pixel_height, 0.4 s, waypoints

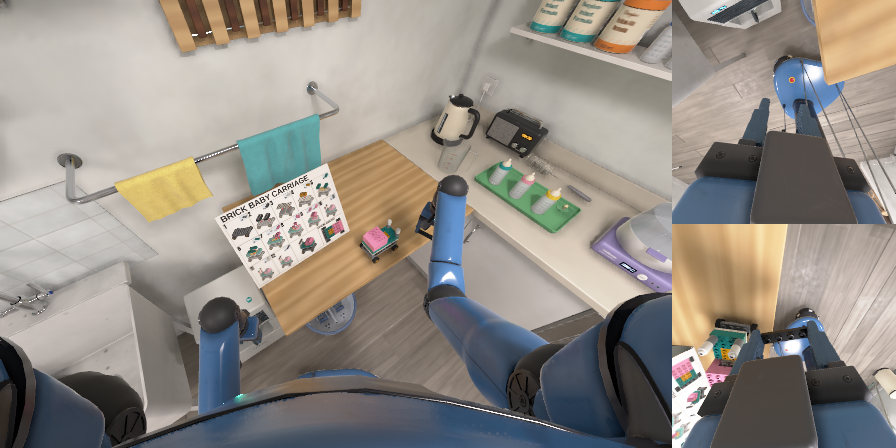R 326 706 479, 0 100 0, 81 0 -58, 63. L -246 749 148, 0 100 0, 100 0 6, 40. Base. Head -3 54. Camera 840, 0 80 59, 100 0 0

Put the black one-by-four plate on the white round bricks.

R396220145500539500490 L249337091 B500500500
